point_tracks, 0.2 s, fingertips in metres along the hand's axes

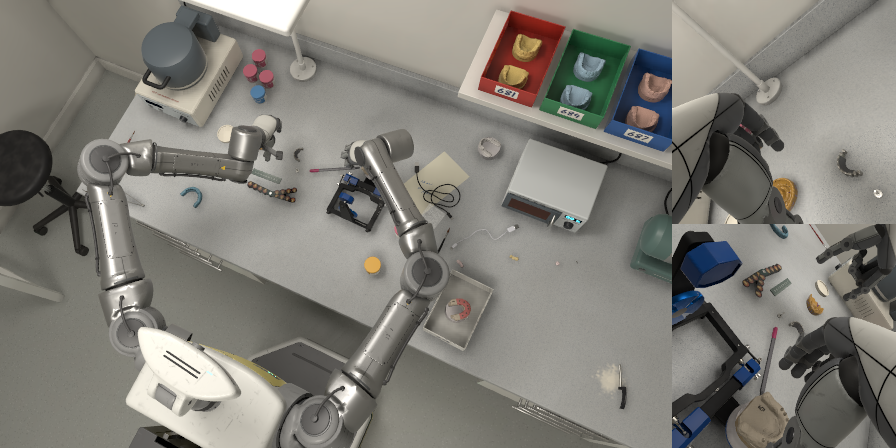R 91 -169 1604, 24 14 96, -95 -19 27, 82, tips 11 2 134, 25 100 136, 7 100 135, -11 100 132. L -183 -239 1643, 3 32 95, -26 92 -30, 55, tips 10 -2 135, 16 -98 137, 6 -47 80, -11 -43 71. Base. Camera 1599, -12 -30 -95
0: (358.2, 153.7, 1.489)
1: (383.8, 167.3, 1.591)
2: (349.9, 161.7, 1.618)
3 thumb: (0.011, 0.002, 0.134)
4 index: (0.025, 0.100, 0.136)
5 middle: (0.007, 0.100, 0.135)
6 ring: (-0.011, 0.100, 0.132)
10: (267.2, 122.2, 1.529)
11: (269.3, 153.2, 1.631)
12: (276.7, 130.9, 1.654)
13 thumb: (0.010, -0.002, 0.135)
14 index: (0.016, -0.098, 0.137)
15 middle: (0.006, -0.047, 0.080)
16 ring: (-0.011, -0.043, 0.071)
base: (0.000, 0.000, 0.000)

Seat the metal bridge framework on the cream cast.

0: (358.2, 153.5, 1.490)
1: (383.8, 167.2, 1.591)
2: (349.9, 161.6, 1.619)
10: (272.1, 124.7, 1.571)
11: (274.0, 155.2, 1.672)
12: (281.1, 134.1, 1.695)
13 thumb: (0.011, -0.004, 0.134)
14 index: (0.016, -0.095, 0.136)
